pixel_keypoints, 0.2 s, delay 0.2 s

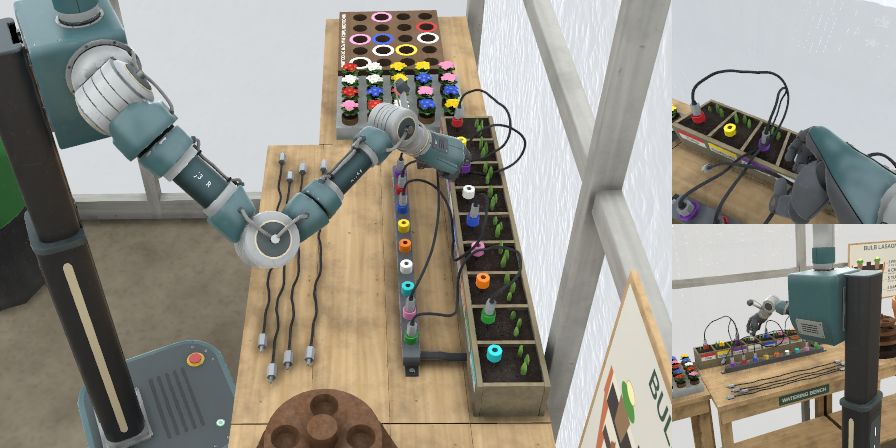R 215 -115 1680, 3 42 91, 100 -1 -3, 14, tips 17 27 106, 17 68 107, 6 44 74, -10 40 66, -22 39 59. Base. Camera 1192, -3 -74 -67

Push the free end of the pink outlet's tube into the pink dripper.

R608382509593426508612426508t500499500i500500500m500499500r500500500l501500499 B500500500
